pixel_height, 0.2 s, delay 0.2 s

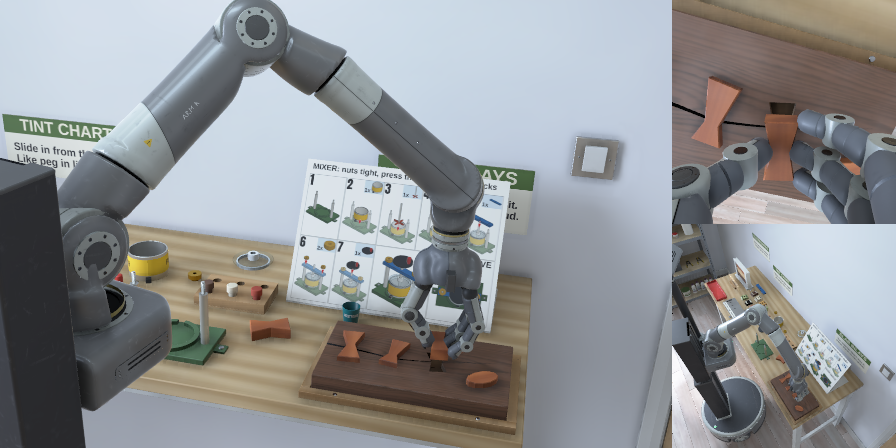R 204 738 1221, 0 100 0, 100 0 -4, 13, tips 0 -22 175, 30 20 178, 0 14 178, -30 20 178. Base. Camera 833, 1 40 92, 100 -3 0

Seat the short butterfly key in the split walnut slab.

R440338088500500500487t500513496i500494498m500492497r500494498 B500500500
